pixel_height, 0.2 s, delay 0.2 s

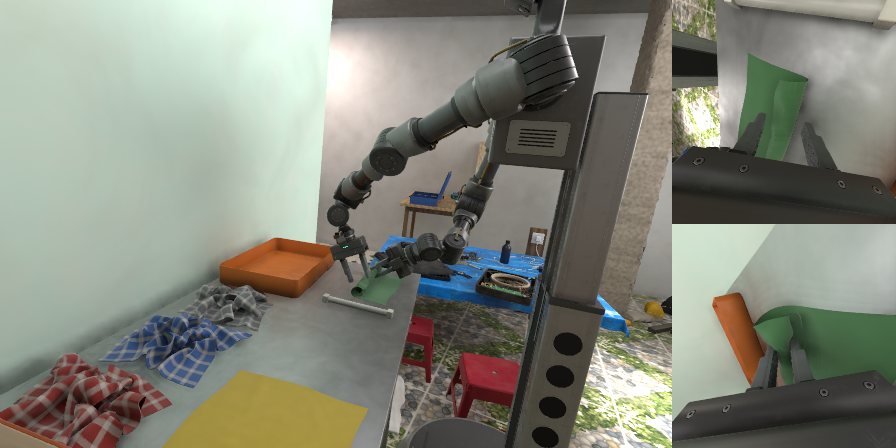R 176 427 1216, -77 57 28, 54 82 -19, 19. L 107 406 1095, 41 90 -15, -84 43 31, 50. Base. Camera 452, 2 21 98, 100 -8 0

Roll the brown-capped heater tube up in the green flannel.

R375270025500500500498 L358276045512493495500 B500500500
